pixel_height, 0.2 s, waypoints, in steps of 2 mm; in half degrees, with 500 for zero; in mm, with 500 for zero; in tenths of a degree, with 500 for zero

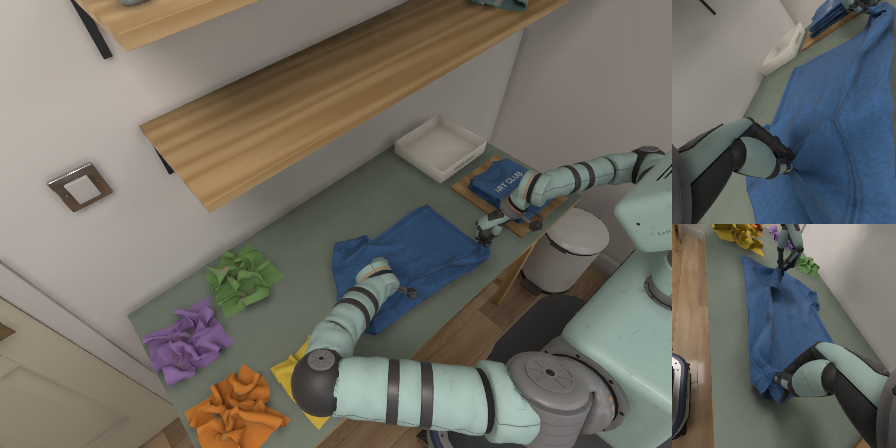R 358 883 611, 14 97 -18, -96 18 20, 0, tips 19 50 100, 13 53 104, 4 36 100. L 57 882 503, 1 100 2, -5 2 -100, 0, tips 9 -40 103, 19 -41 105, 3 -40 104. Base. Camera 1720, -5 78 62, 100 7 0

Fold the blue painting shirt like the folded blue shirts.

R484240417495503496500t499520485i503480492m501500499 L376279418502496500500t509469479i497522487m502510494 B500500500
